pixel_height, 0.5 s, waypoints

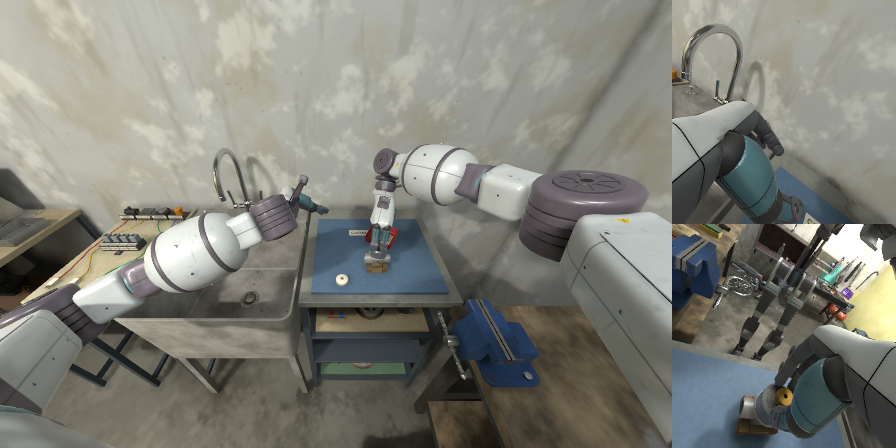R 150 515 549, 0 100 0, -36 0 -93, 29, tips 22 33 153, 34 83 154, 9 83 154. L -70 402 605, 61 57 56, 68 -1 -73, 44, tips 22 -14 153, 22 -101 154, 8 -54 93. Camera 654, 0 62 78, 100 0 0

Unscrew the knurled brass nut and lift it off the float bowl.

R380240141499511502498t499502500i500499500m500499500 L313203253500500500501t500500500i500500500m500499501
